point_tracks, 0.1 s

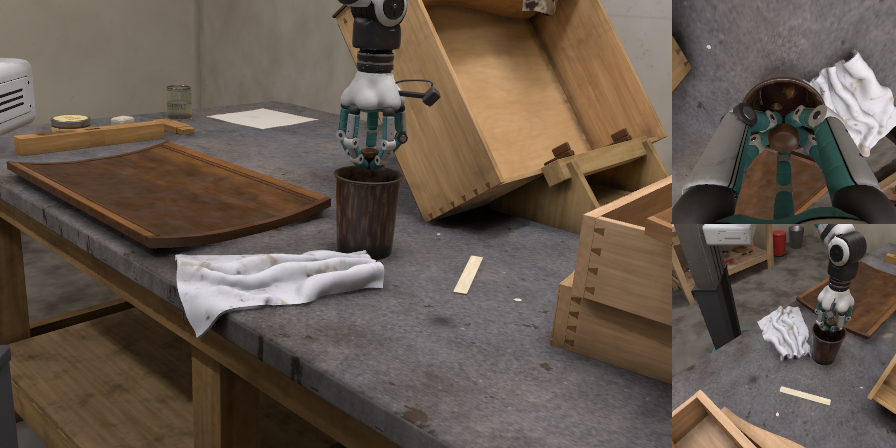R 56 -105 1234, -4 95 32, -97 3 -23, 17, tips 0 -17 144, 15 -5 144, 10 13 144, -9 13 144, -15 -5 144. Camera 449, 4 -95 -32
0: (372.7, 87.9, 1.196)
1: (378.8, 159.9, 1.238)
2: (357.7, 160.1, 1.230)
3: (0.000, -0.017, 0.144)
4: (0.015, -0.005, 0.144)
5: (0.010, 0.013, 0.144)
6: (-0.009, 0.013, 0.144)
7: (-0.015, -0.005, 0.144)

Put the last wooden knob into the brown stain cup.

0: (372.7, 87.6, 1.196)
1: (378.9, 159.6, 1.238)
2: (357.8, 159.9, 1.230)
4: (0.016, -0.005, 0.144)
5: (0.009, 0.013, 0.143)
